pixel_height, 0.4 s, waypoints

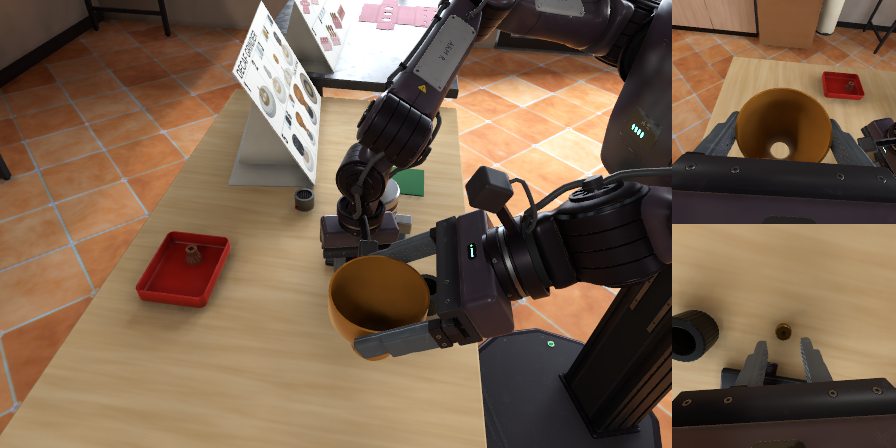R 42 579 516, -2 100 -3, -99 -3 -15, 37. L 46 359 293, -82 56 13, 15 0 99, 94. Base. Camera 641, 1 67 75, 100 -2 0

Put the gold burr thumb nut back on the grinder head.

R352297015504495497500 L375298284500500500494 B500500500
